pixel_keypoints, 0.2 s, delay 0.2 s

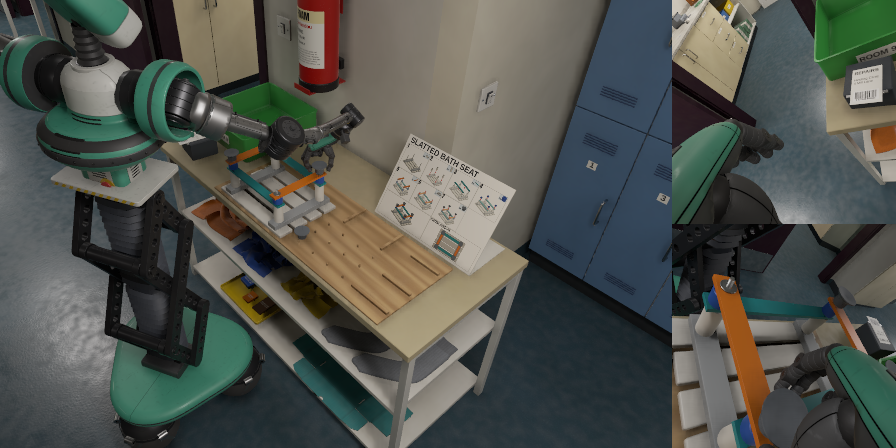R -57 -191 1838, -2 76 65, -100 -5 3, 47, tips 15 15 124, 24 77 125, 7 77 125, -10 40 66, -21 39 60. L -837 -432 1862, -2 77 64, -34 60 -72, 96, tips 15 12 123, 21 -106 124, 4 -106 125, -13 -107 122, -28 -104 102. Base. Camera 1220, 2 -76 -65

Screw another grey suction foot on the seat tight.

R482369500489415500475414500t500509500i500493500m500493500r500500500l501500499 L247261500 B500500500
